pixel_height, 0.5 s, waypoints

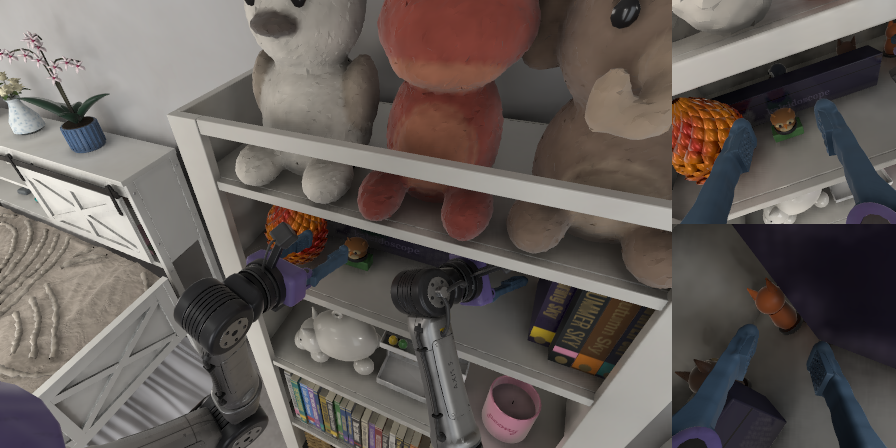R 269 497 471, 83 27 48, 14 74 -66, 47. L -51 419 449, 56 26 79, 81 0 -58, 55. Camera 568, -4 64 77, 100 7 0

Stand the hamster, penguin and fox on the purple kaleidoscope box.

R518233090444502468507 L321248149
